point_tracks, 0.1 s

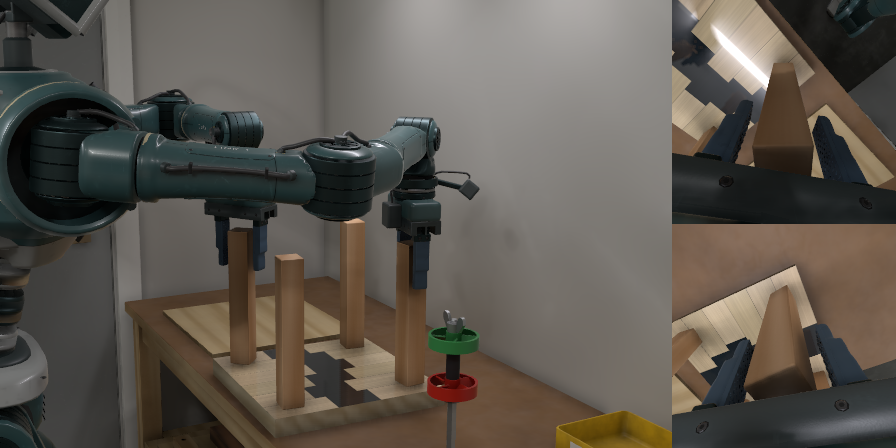R 115 78 1393, -1 98 19, 26 19 -95, 58. L -153 58 1487, 0 98 20, -87 -10 49, 58. Base. Camera 549, 0 -98 -20
0: (412.7, 196.3, 1.370)
1: (402.5, 268.5, 1.430)
2: (420.0, 280.8, 1.356)
10: (239.2, 185.7, 1.463)
11: (221.3, 256.1, 1.506)
12: (260.6, 262.0, 1.468)
base: (0.000, 0.000, 0.000)

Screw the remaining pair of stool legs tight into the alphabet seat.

0: (412.8, 197.0, 1.370)
1: (392.2, 270.5, 1.421)
2: (430.7, 279.9, 1.365)
10: (239.7, 185.7, 1.463)
11: (216.7, 258.7, 1.488)
12: (264.8, 259.3, 1.486)
